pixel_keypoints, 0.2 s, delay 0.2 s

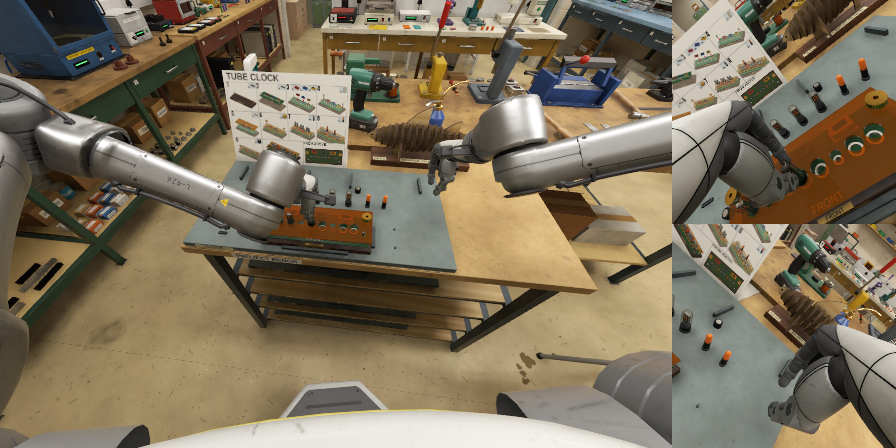R 243 -97 589, 0 65 76, -6 -76 64, 10, tips 15 32 134, 17 70 135, 7 47 80, -11 43 71. L -66 -27 610, 0 63 78, -12 77 -63, 4, tips 16 -36 133, 17 -65 135, 7 -48 68, -11 -46 60. Base. Head -4 50. Camera 556, 0 -64 -77

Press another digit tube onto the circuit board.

R615374500599448496594433504t500500500i500500500m500500500r500500500 L469431507473488511474481503t503467485i507533484m500500500r500501500 B500500500
